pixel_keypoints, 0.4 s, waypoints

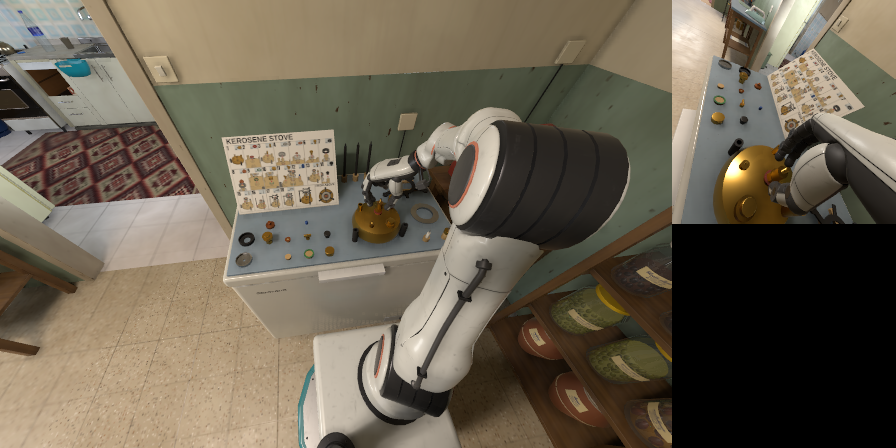R 155 -76 795, 1 63 78, -87 -38 31, 36, tips 22 38 177, 34 95 178, 9 96 178, -14 57 94, -30 55 85. Base. Head -8 50. Camera 708, 0 -64 -77

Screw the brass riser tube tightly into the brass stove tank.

R549427504552465520534470485t500500500m500501500l500500500 B500500500
